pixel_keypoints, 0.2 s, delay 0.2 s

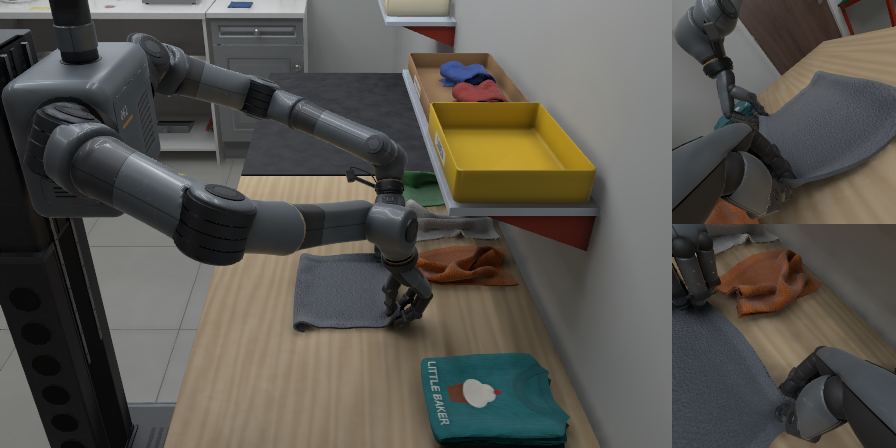R 108 169 1187, -40 79 46, 88 20 42, 0, tips 16 46 121, 24 56 124, 6 56 124, -13 51 121. L 102 69 1367, -1 92 39, 0 -39 92, 0, tips 15 -45 121, 24 -54 124, 6 -55 125, -13 -49 121. Base. Camera 782, 0 -86 -51

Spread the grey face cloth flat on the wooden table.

R582558500t506528483i498479490m500490496r500500500 L547470500544542500545548500t507470483i498520490m500512494r500500500 B500500500
